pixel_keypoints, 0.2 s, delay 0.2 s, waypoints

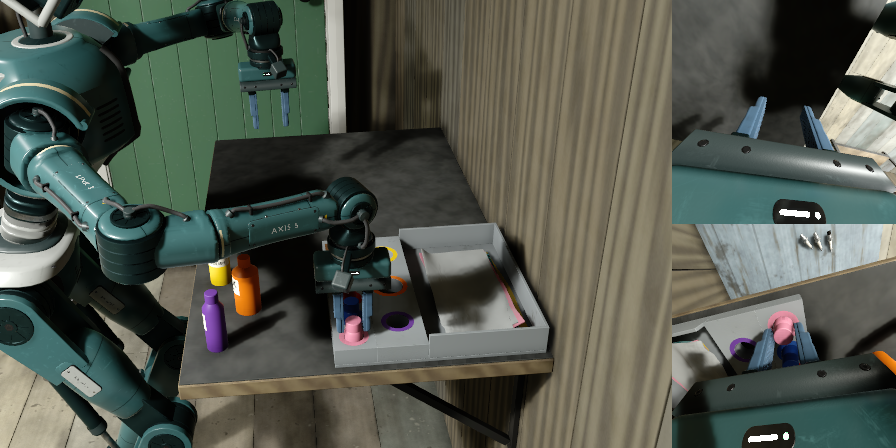R 27 151 1194, 3 86 50, -100 6 -4, 29. L -133 -210 1581, 3 87 50, -99 10 -11, 49. Base. Camera 1608, -3 -87 -50

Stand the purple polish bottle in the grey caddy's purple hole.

R515544499534640499497644499 L429260500418348500451343500 B500500500
